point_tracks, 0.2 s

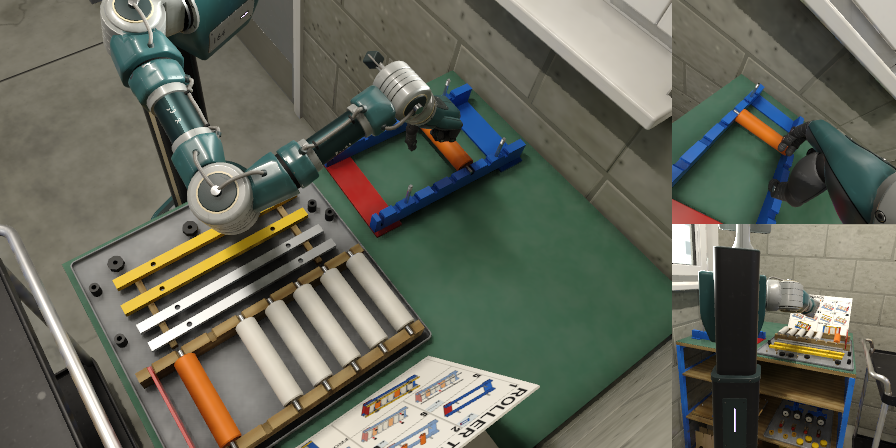R 170 -163 1131, -6 52 85, 84 -43 32, 43, tips 15 18 124, 23 75 125, 6 76 125, -10 40 66, -22 39 60. Base. Camera 1013, 5 -51 -86
0: (437.5, 93.4, 1.029)
1: (411.2, 144.1, 1.121)
2: (437.3, 131.3, 1.141)
3: (0.015, 0.018, 0.124)
4: (0.023, 0.075, 0.125)
5: (0.006, 0.076, 0.125)
6: (-0.010, 0.040, 0.066)
7: (-0.022, 0.039, 0.060)
base: (0.000, 0.000, 0.000)

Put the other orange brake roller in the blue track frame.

0: (420.8, 111.1, 1.006)
1: (394.3, 161.5, 1.098)
2: (421.2, 148.5, 1.119)
7: (-0.021, 0.039, 0.060)
